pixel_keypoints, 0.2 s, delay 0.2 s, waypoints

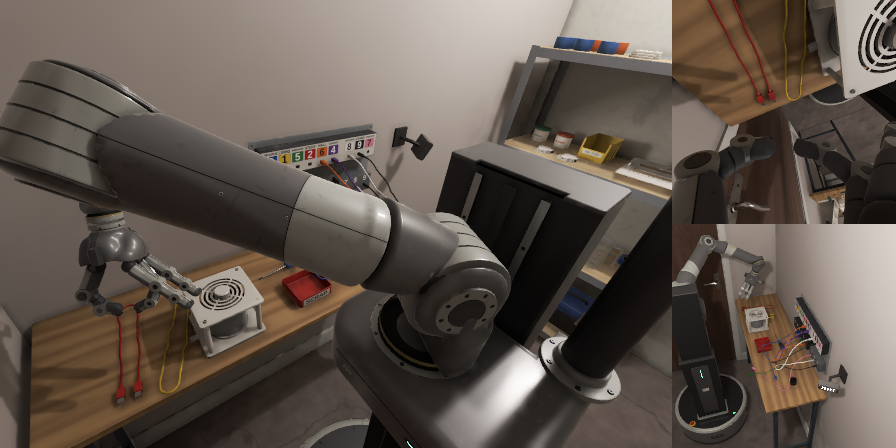R -422 179 658, 10 97 22, 98 -13 12, 22, tips 0 -23 157, 30 125 157, 0 22 160, -30 125 157. Base. Camera 1562, 7 -83 -55

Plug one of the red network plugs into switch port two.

R249607491259694481286678503t500500500i500500500m500499500r500501499 B501500500
